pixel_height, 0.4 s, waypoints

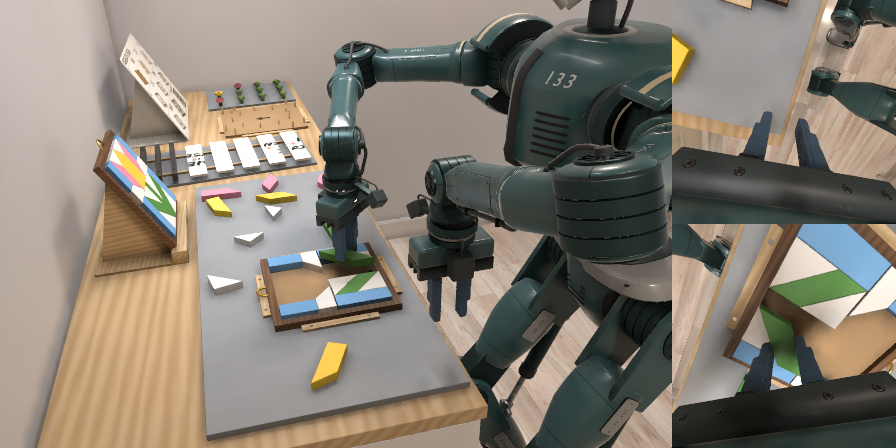R -14 585 996, 0 100 1, -54 1 -84, 28. L 136 551 750, -1 100 -1, 97 1 24, 30. Base. Camera 645, -3 47 88, 100 6 0

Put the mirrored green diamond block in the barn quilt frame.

R345254049499500501473 L447308095500500500500 B500500500
